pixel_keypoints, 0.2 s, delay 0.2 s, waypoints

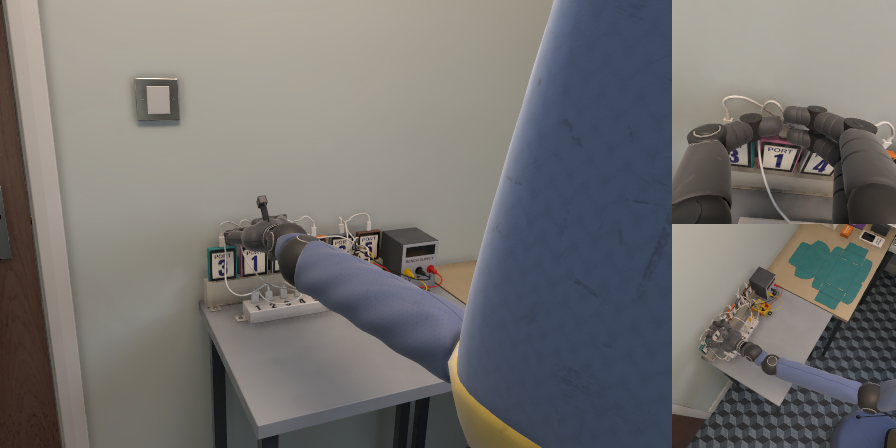R -191 14 1306, -39 -8 92, 91 -19 37, 1, tips 0 -13 158, 15 8 159, -15 14 161. Base. Camera 602, 4 -95 -31

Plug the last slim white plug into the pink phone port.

R431517498413510499419508498t500509495i500497497m500490495 B500500500
